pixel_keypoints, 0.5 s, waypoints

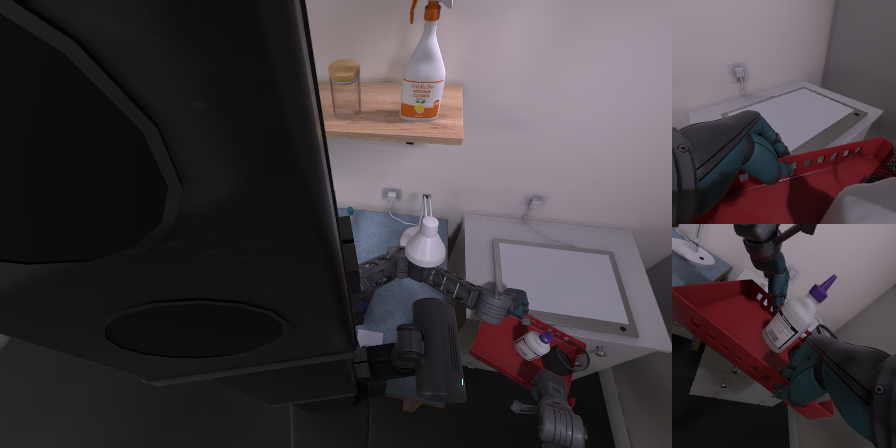R 564 466 911, 17 54 82, 52 -76 39, 0, tips 15 40 124, 22 52 126, 3 52 124, -13 52 121. L 596 288 1028, 53 68 51, -52 73 -44, 0, tips 15 -38 124, 21 -50 125, 5 -51 123, -13 -50 121. Base. Camera 1181, -10 -57 -82

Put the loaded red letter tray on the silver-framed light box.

R713735499696749499698739499t501531484i497477489m501494497r501495498 L675601499684639497686627501t504467484i498518490m500507496r501507496 B612463648
